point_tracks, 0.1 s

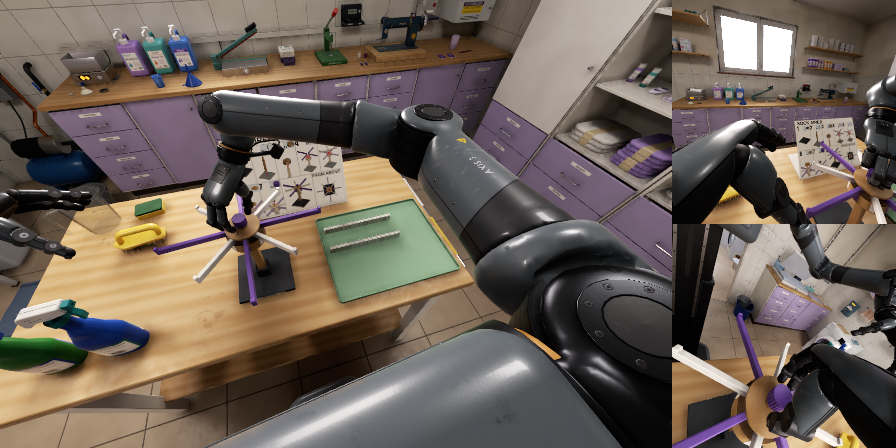R -233 -14 562, -1 62 78, -53 66 -53, 41, tips 17 18 123, 26 76 125, 6 75 125, -13 40 67. L -480 -1 432, 63 21 75, 27 84 -47, 96, tips 17 13 122, 29 -106 123, 6 -107 125, -18 -107 121. Base. Head -20 52. Camera 716, 0 -62 -78
0: (218.2, 178.1, 0.468)
1: (246.6, 208.9, 0.578)
2: (227.3, 225.5, 0.546)
3: (0.017, 0.018, 0.123)
4: (0.026, 0.076, 0.125)
5: (0.006, 0.075, 0.125)
6: (-0.013, 0.040, 0.067)
10: (-48.8, 204.8, 0.342)
11: (63.9, 250.9, 0.405)
12: (79.6, 197.5, 0.459)
13: (0.017, 0.013, 0.122)
14: (0.029, -0.106, 0.123)
15: (0.006, -0.107, 0.125)
16: (-0.018, -0.107, 0.121)
base: (0.000, 0.000, 0.000)
head: (-0.350, 0.900)

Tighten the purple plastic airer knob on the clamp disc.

0: (217.3, 178.4, 0.468)
1: (242.7, 207.8, 0.580)
2: (230.9, 227.2, 0.543)
6: (-0.013, 0.040, 0.066)
10: (-49.0, 204.9, 0.342)
11: (63.8, 251.0, 0.405)
12: (79.5, 197.5, 0.459)
